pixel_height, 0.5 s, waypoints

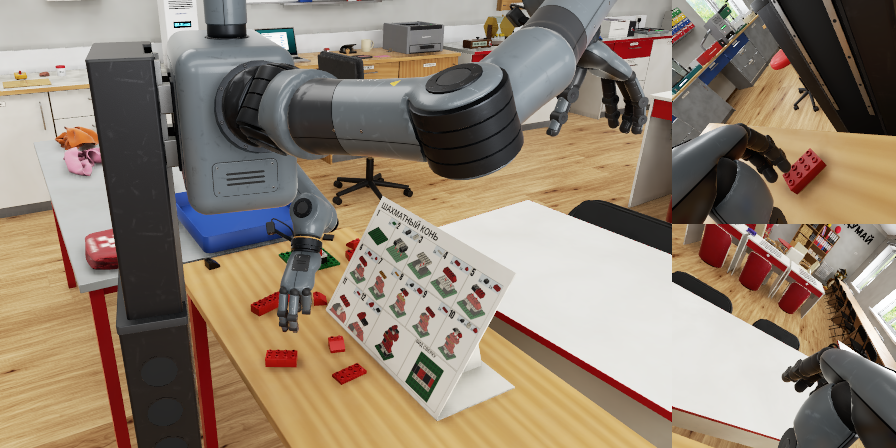R 383 227 888, 1 100 0, 95 -1 30, 96, tips 17 -13 122, 29 106 123, 6 107 125, -18 107 121. L -85 683 1067, 0 100 0, 16 0 99, 58, tips 17 -9 124, 27 -84 124, 6 -84 124, -13 -40 67. Base. Camera 760, 0 40 91, 100 0 0

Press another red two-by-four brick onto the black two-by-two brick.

R587124533 L289339057499484500500t499499500i500500500m500500500r500500500 B500500500
